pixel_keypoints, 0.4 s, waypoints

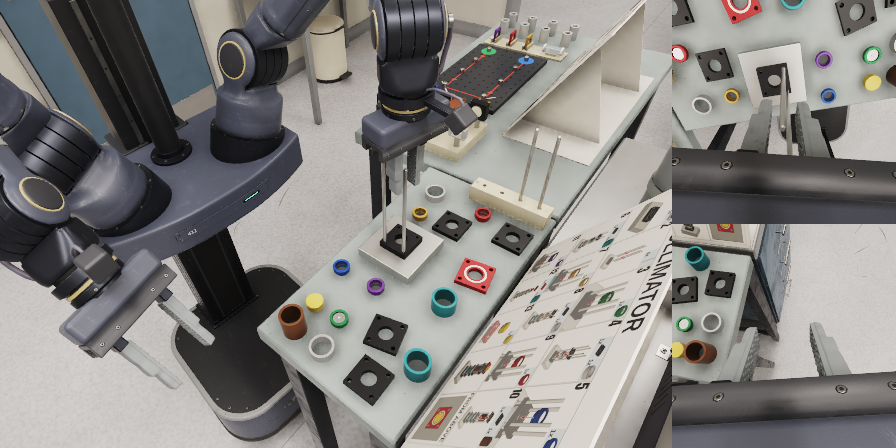R -170 151 508, 64 71 30, -46 67 -58, 48. L 100 -64 651, 9 69 72, -83 45 -32, 22. Base. Camera 630, -9 -69 -72

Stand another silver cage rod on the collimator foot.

R267592500 L571279444563411443575386461 B500500500
